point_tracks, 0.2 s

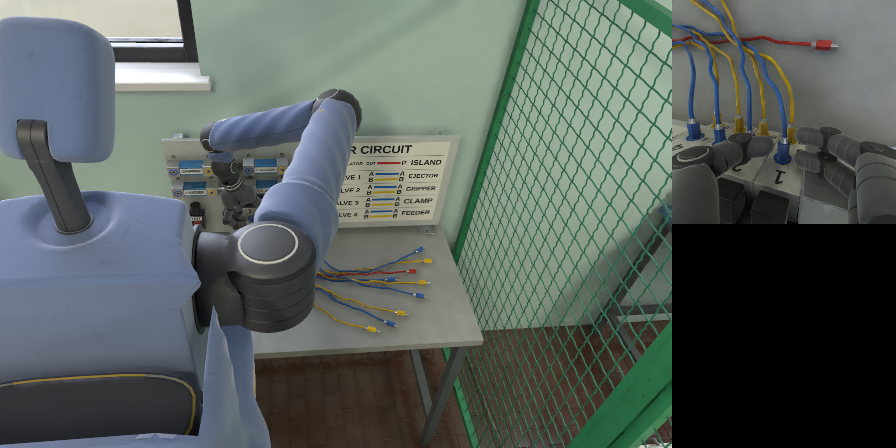R -286 -6 1703, 18 63 75, -97 22 4, 23, tips 0 -23 159, 15 22 160, -15 23 160. Base. Camera 1289, 5 -74 -68
0: (238.6, 197.1, 1.613)
1: (256.2, 219.7, 1.702)
2: (243.8, 222.5, 1.704)
3: (0.000, -0.023, 0.159)
4: (0.015, 0.022, 0.160)
5: (-0.015, 0.023, 0.160)
base: (0.000, 0.000, 0.000)

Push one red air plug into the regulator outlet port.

0: (239.1, 195.0, 1.589)
1: (257.0, 218.3, 1.677)
2: (244.4, 220.9, 1.680)
3: (0.000, -0.024, 0.159)
5: (-0.015, 0.022, 0.160)
